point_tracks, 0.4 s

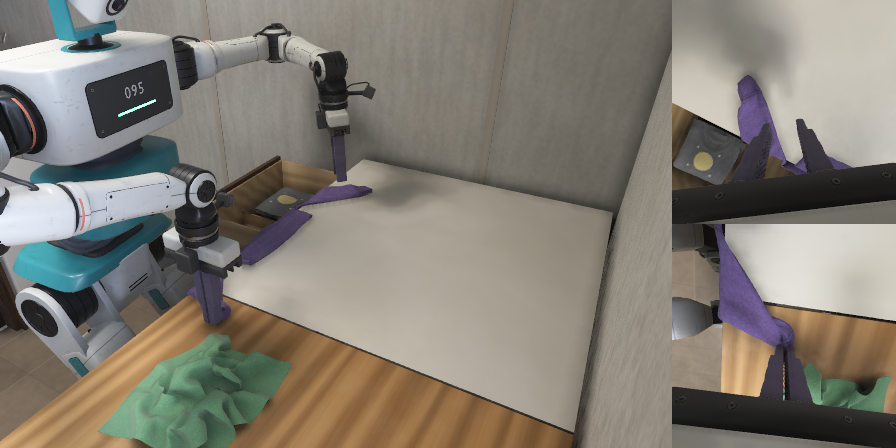R -222 164 901, 1 86 51, 87 25 -43, 4. L 10 -128 1246, 8 88 48, 15 46 -87, 39. Base. Camera 1417, -1 -86 -51
0: (202.7, 259.2, 0.840)
1: (207.1, 312.0, 0.906)
2: (217.1, 316.2, 0.896)
10: (335.1, 125.1, 1.189)
11: (340.9, 176.3, 1.220)
12: (337.3, 167.5, 1.272)
base: (0.000, 0.000, 0.000)

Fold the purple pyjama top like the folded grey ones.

0: (202.7, 259.3, 0.840)
1: (207.6, 312.3, 0.906)
2: (216.6, 316.1, 0.897)
10: (313.0, 139.4, 1.164)
11: (316.5, 192.2, 1.191)
12: (323.5, 181.3, 1.246)
